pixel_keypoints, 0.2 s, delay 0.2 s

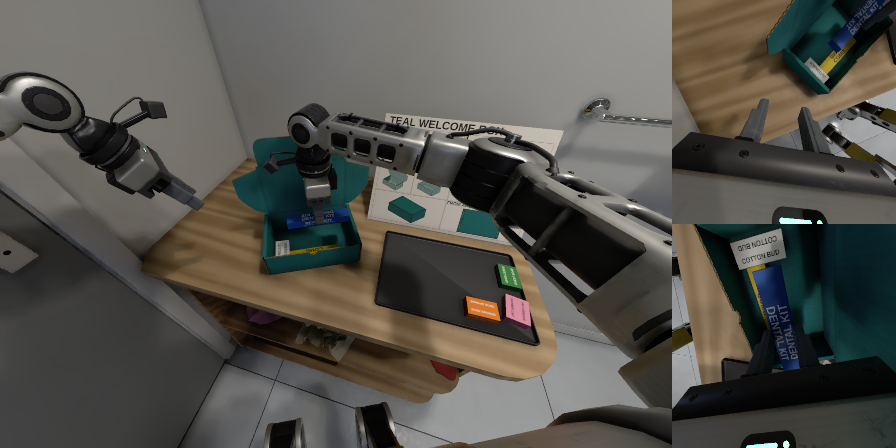R -43 -24 539, 1 70 71, -19 -70 69, 27. L -286 -53 442, 32 43 84, 66 54 -53, 40. Base. Head -8 46. Camera 492, 0 -70 -72

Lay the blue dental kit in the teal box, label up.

R478436551483504548481487537 L288396500 B500500500 E499499
